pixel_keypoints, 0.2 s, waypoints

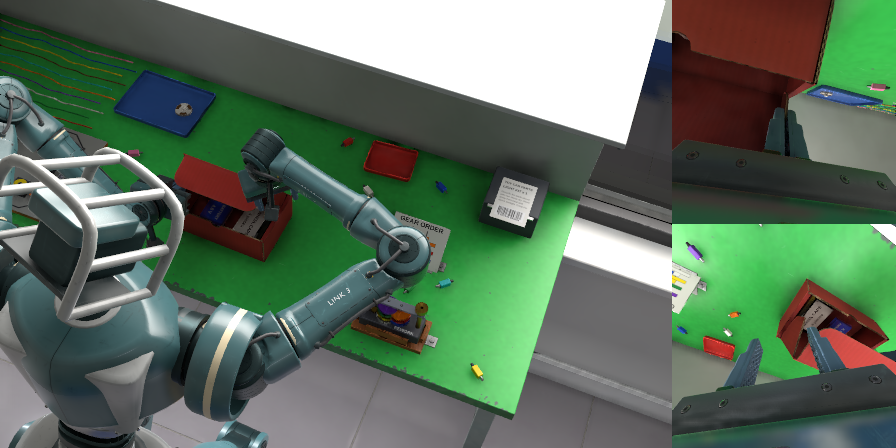R -113 -49 1652, 5 36 93, -95 31 -7, 58. L -317 -85 1778, 33 -39 86, -93 -31 21, 2. Base. Camera 1511, 3 -59 -81

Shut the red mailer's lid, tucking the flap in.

R422377508443416510407453493 L318469500344436500351439501 B500500500
